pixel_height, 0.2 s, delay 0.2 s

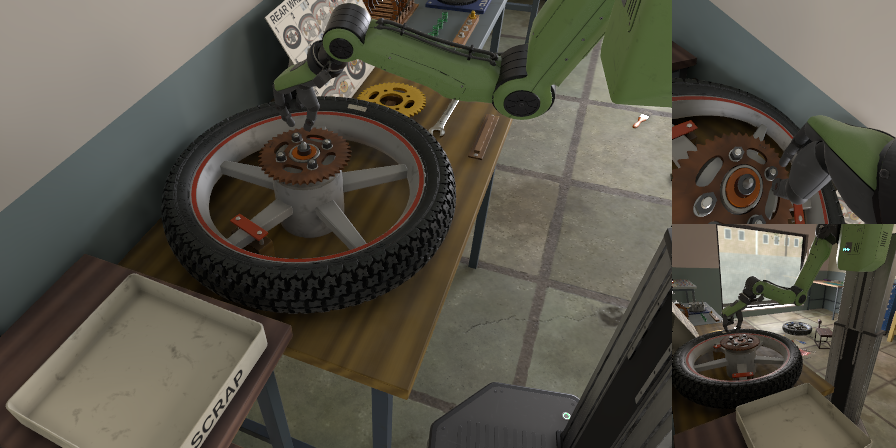R -102 577 867, 0 100 5, -87 -2 49, 10, tips 15 29 124, 16 64 125, 7 44 65, -10 41 58. Base. Camera 777, -4 70 71, 100 6 0

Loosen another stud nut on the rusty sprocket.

R322115216488527510501t500499500i499501500m500498507r500499507
